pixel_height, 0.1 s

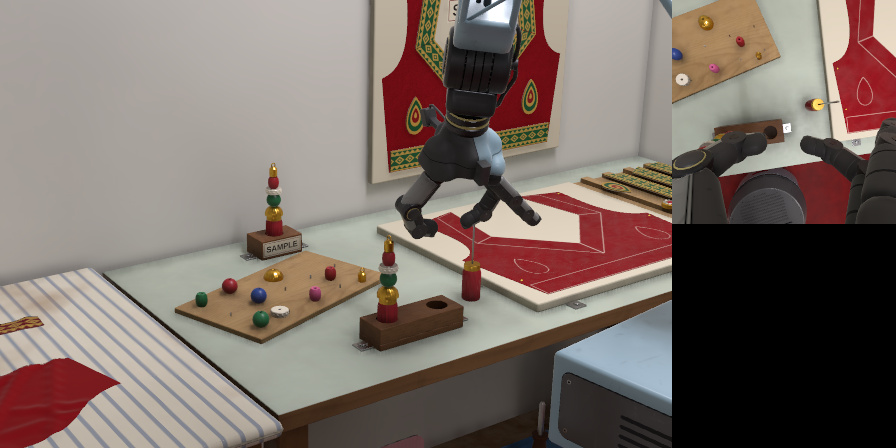R 165 550 1522, -7 95 31, 91 -6 41, 39, tips 0 -33 158, 30 123 159, 0 30 160, -30 123 158. Camera 696, 0 34 94, 100 0 0

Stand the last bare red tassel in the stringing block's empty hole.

R458231136510498502501t500500500i500501499m500500500r500502499
